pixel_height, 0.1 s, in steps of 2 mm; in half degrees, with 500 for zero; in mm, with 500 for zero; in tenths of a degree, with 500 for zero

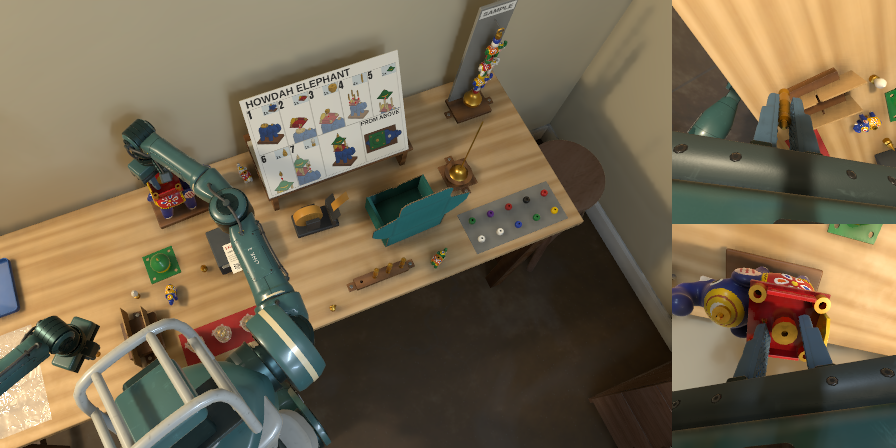R -431 1393 682, 0 100 -5, -65 -4 -76, 33. L -550 1406 234, 0 100 0, 30 0 95, 12. Base. Camera 2325, 2 93 37, 100 -2 0

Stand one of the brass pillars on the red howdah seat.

R161178466500444502500 L091351459500500500494
